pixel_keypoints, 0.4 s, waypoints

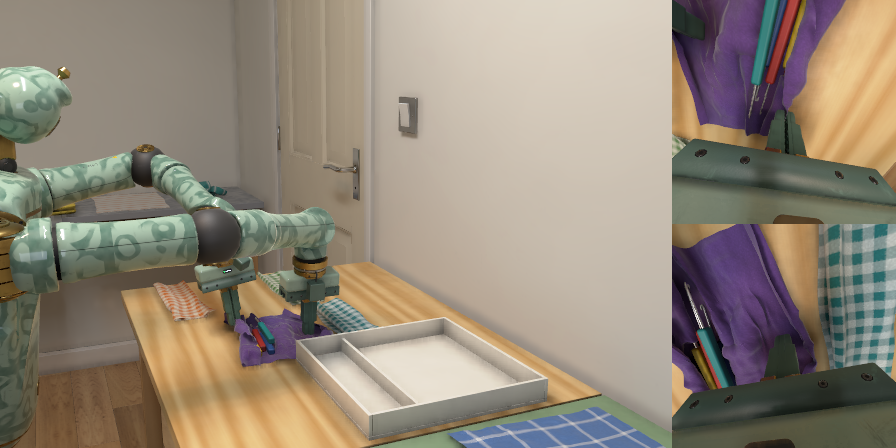R -56 209 1431, -4 95 30, 92 -9 39, 0. L -208 192 1450, 15 96 21, -91 22 -35, 2. Base. Camera 521, -1 -98 -21

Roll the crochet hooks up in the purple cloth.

R473571501466655500478652501 L377555496382641495395636497 B500500500
